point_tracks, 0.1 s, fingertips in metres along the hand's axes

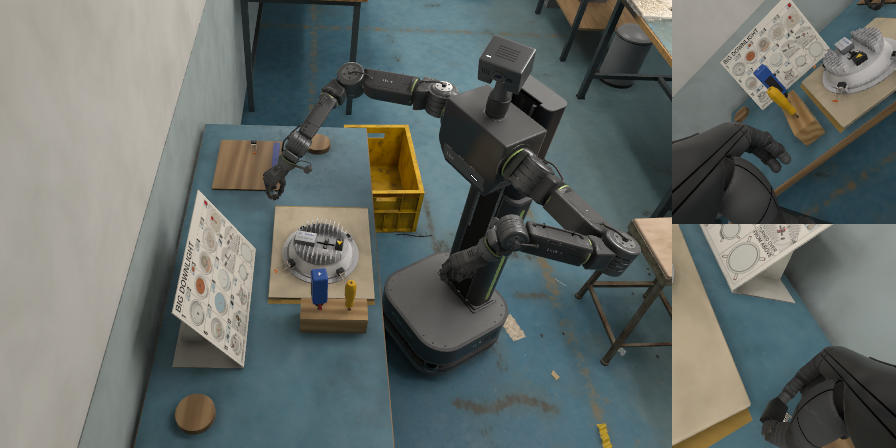R -207 -98 1946, -5 68 73, -85 35 -39, 9, tips 13 25 104, 13 54 105, 6 38 53, -9 35 47, -18 35 43. L 319 136 1502, -4 68 74, 99 -5 10, 53, tips 13 -7 104, 20 -72 105, 5 -72 105, -9 -34 55, -18 -32 50. Base. Camera 1410, 5 -68 -74
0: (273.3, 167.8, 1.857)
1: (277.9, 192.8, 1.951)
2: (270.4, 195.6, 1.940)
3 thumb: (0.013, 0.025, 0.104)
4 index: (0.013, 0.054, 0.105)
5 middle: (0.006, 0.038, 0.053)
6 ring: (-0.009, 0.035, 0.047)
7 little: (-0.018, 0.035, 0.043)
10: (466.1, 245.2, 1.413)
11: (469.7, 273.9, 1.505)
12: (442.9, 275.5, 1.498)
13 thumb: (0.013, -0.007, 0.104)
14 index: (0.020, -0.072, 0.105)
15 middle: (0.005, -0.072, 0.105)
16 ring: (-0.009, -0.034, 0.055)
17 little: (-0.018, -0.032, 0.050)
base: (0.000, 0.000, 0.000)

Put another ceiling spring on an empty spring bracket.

0: (284.5, 178.1, 1.817)
1: (287.6, 203.5, 1.909)
2: (282.4, 205.6, 1.901)
3 thumb: (0.014, 0.038, 0.100)
4 index: (0.015, 0.042, 0.102)
6 ring: (-0.008, 0.035, 0.047)
10: (466.1, 245.2, 1.414)
11: (469.8, 273.9, 1.506)
12: (442.8, 275.5, 1.498)
13 thumb: (0.013, -0.006, 0.104)
16 ring: (-0.009, -0.034, 0.054)
17 little: (-0.018, -0.033, 0.049)
